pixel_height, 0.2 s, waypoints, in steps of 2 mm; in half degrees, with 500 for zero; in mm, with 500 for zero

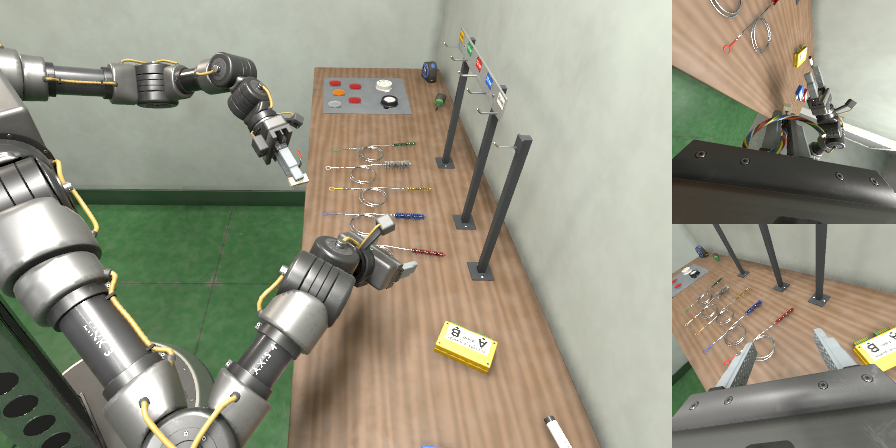R 113 599 579, 56 52 64, 74 4 -67, 80. L -74 556 758, 52 47 -71, 25 -88 -41, 9. Camera 1534, 1 67 74, 100 -2 0

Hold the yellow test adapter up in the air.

R409266462498537505500 L295163496501492508491
